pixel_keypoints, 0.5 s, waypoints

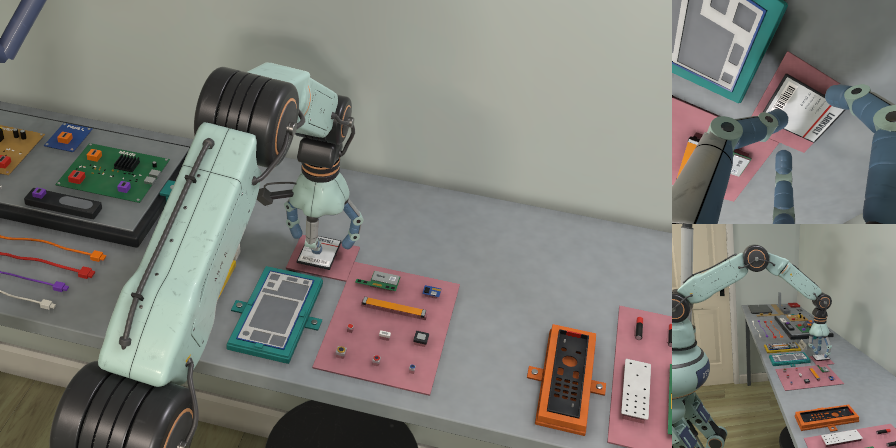R -30 35 1682, -4 78 63, 26 -60 75, 52, tips 0 -5 144, 42 24 147, -42 24 147. Base. Camera 1989, 4 -77 -63

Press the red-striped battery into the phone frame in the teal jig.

R481456506474561507485523504t500500500i500500500m500500500
